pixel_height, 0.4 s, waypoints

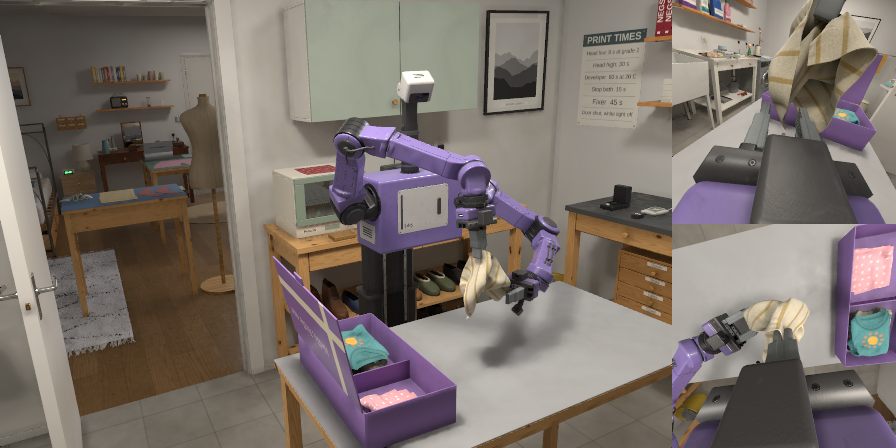R 354 459 1288, 7 98 -16, -90 0 -43, 3. L 421 590 1306, -73 -6 -68, -68 0 73, 38. Base. Camera 786, -1 27 96, 100 5 0

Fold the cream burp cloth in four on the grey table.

R478252327500500500498 L500295196500500500462 B500500500
